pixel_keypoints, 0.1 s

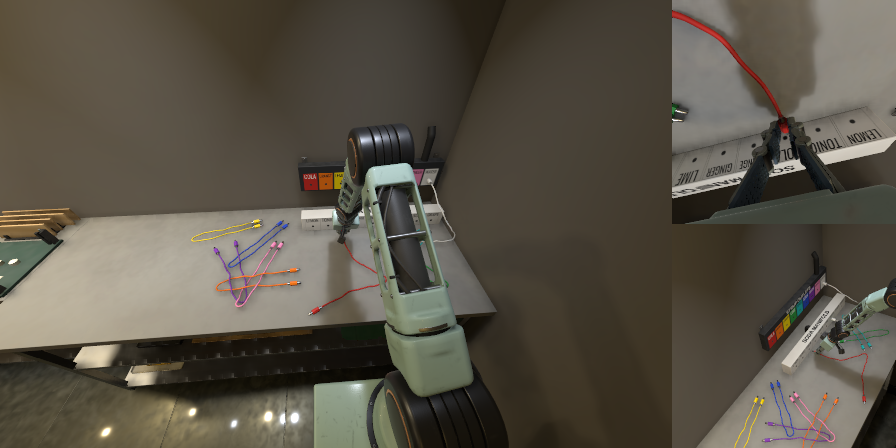R 29 28 975, -4 29 96, -100 5 -5, 14. Base. Head -4 44. Camera 757, 0 -72 -69

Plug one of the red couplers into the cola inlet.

R508498510508509509504510510 B500500500 E501501
